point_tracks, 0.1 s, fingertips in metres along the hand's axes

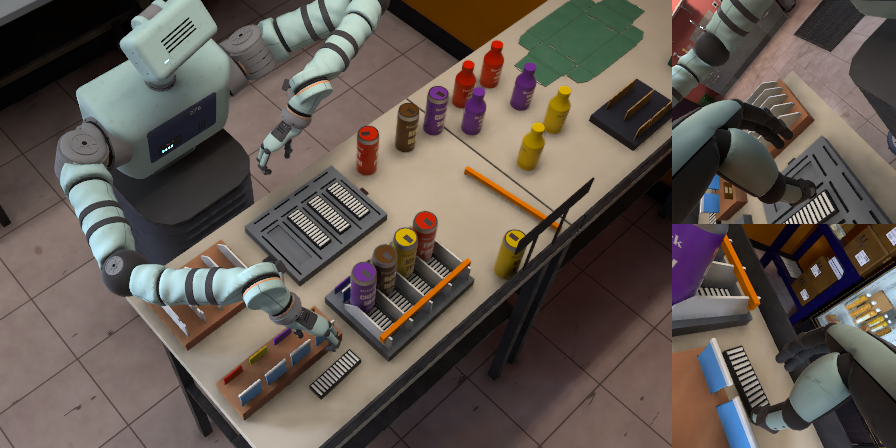R -41 229 1523, -1 56 83, 94 29 -19, 50, tips 13 8 104, 20 70 106, 6 71 105. L -131 -139 1705, 0 56 83, 73 -56 39, 46, tips 13 -10 105, 20 -69 105, 6 -69 105. Base. Camera 1511, 0 -57 -82
0: (313.3, 310.3, 1.424)
1: (297.9, 332.9, 1.530)
2: (330.7, 344.0, 1.517)
3 thumb: (0.013, 0.008, 0.104)
4 index: (0.020, 0.070, 0.106)
5 middle: (0.006, 0.071, 0.105)
10: (272.4, 124.2, 1.606)
11: (287.2, 152.6, 1.718)
12: (264.6, 168.4, 1.692)
13 thumb: (0.013, -0.010, 0.105)
14 index: (0.020, -0.069, 0.105)
15 middle: (0.006, -0.069, 0.105)
base: (0.000, 0.000, 0.000)

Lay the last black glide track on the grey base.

0: (324.8, 321.0, 1.436)
1: (310.1, 340.8, 1.544)
2: (340.6, 356.5, 1.525)
10: (272.5, 124.2, 1.606)
11: (287.2, 152.6, 1.718)
12: (264.5, 168.5, 1.692)
13 thumb: (0.013, -0.009, 0.105)
